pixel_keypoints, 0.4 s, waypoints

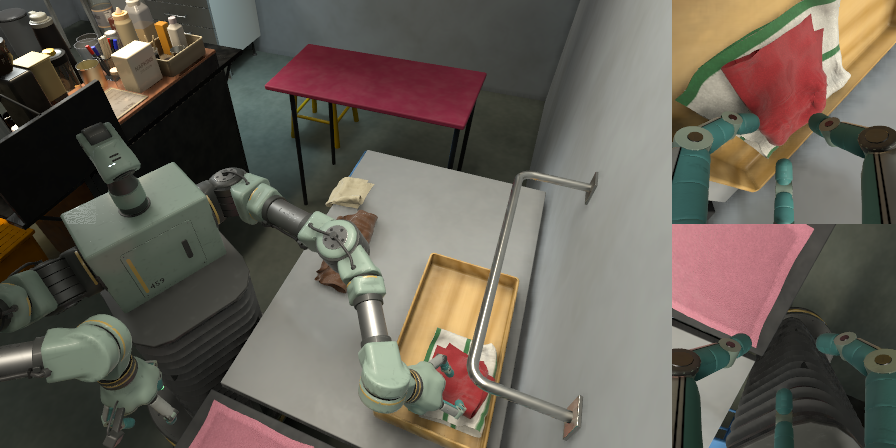R -342 342 810, 4 68 73, -90 -29 32, 69, tips 0 -43 146, 37 21 146, -37 21 147. L 226 344 900, 62 33 71, 24 -94 23, 53, tips 0 35 147, 30 -17 147, -30 -17 147. Base. Camera 1769, -4 -68 -73

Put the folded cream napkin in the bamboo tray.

R292732500336789499298756501t500500500i500500500m500500500 L578725467610705472602765468t500501500i500500500m500500500
